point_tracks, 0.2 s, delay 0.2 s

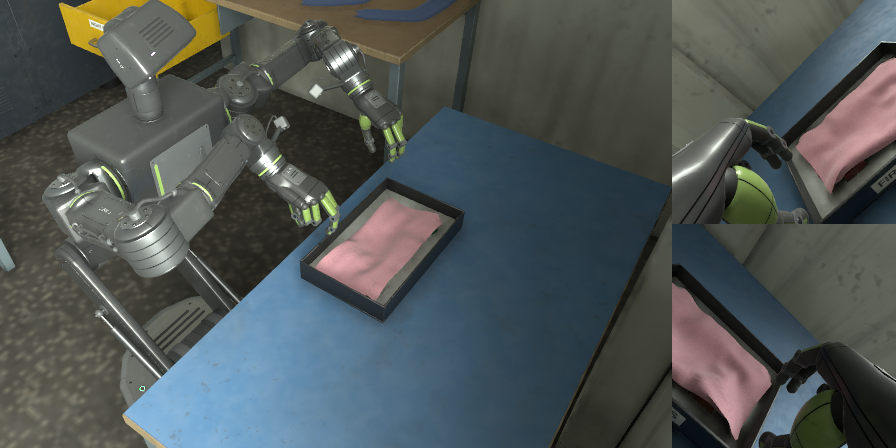R -40 -2 1210, 17 79 58, 88 14 -45, 50, tips 15 14 124, 24 79 125, 6 79 126, -10 40 66, -21 39 60. L 105 -163 1376, 17 79 59, -68 -33 65, 50, tips 14 -14 124, 24 -79 125, 6 -79 125, -10 -40 66, -21 -39 59. Base. Camera 983, 0 -72 -69
0: (302.5, 171.0, 1.140)
1: (299.4, 219.7, 1.226)
2: (330.3, 224.8, 1.194)
3: (0.015, 0.014, 0.124)
4: (0.024, 0.079, 0.125)
5: (0.006, 0.079, 0.126)
6: (-0.010, 0.040, 0.066)
7: (-0.021, 0.039, 0.060)
10: (374.6, 102.0, 1.305)
11: (370.7, 146.5, 1.398)
12: (393.6, 154.6, 1.353)
13: (0.014, -0.014, 0.124)
14: (0.024, -0.079, 0.125)
15: (0.006, -0.079, 0.125)
16: (-0.010, -0.040, 0.066)
17: (-0.021, -0.039, 0.059)
base: (0.000, 0.000, 0.000)

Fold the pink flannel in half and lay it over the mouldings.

0: (302.9, 164.4, 1.115)
1: (295.0, 211.4, 1.206)
2: (326.6, 219.1, 1.178)
4: (0.024, 0.079, 0.126)
5: (0.006, 0.079, 0.125)
6: (-0.010, 0.040, 0.065)
7: (-0.021, 0.039, 0.059)
10: (380.3, 91.9, 1.288)
11: (371.3, 135.0, 1.386)
12: (394.6, 145.6, 1.345)
13: (0.015, -0.014, 0.124)
16: (-0.010, -0.040, 0.065)
17: (-0.021, -0.040, 0.059)
